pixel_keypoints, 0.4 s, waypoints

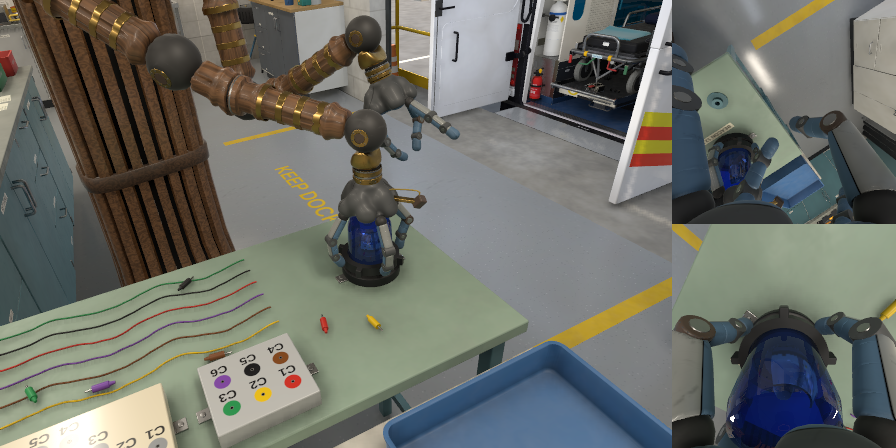R 77 60 1051, 7 84 53, -93 25 -28, 122, tips 0 -70 178, 70 0 179, -1 71 179, -71 0 179. L 178 -182 1145, 41 86 31, 70 -52 50, 30, tips 0 24 179, 146 0 158, 0 -25 179, -146 0 157. Camera 667, -7 -84 -53

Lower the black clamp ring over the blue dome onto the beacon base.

R531460492559513505505550480t500496500i503500500m500503500r497499500 L553318500577382498566393501t500500500i500500500m500500500r499500500
